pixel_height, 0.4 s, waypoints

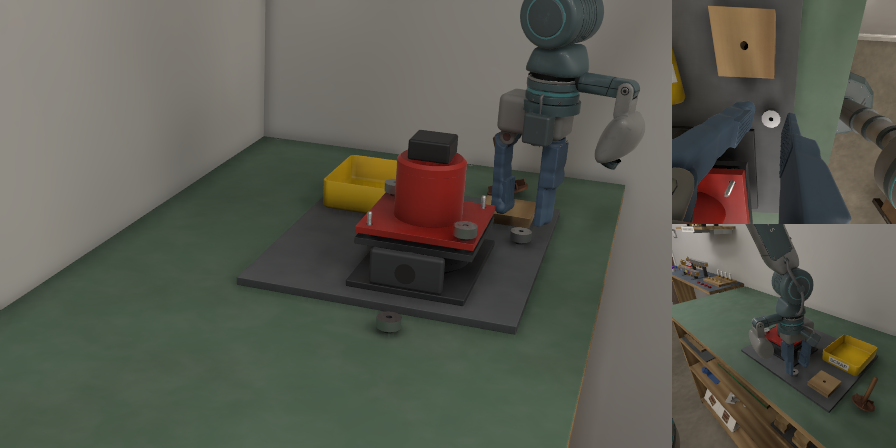R 271 436 1194, 0 100 0, 84 0 -54, 37. Camera 488, 1 36 93, 100 -4 0

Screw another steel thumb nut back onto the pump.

R531234022500500500500
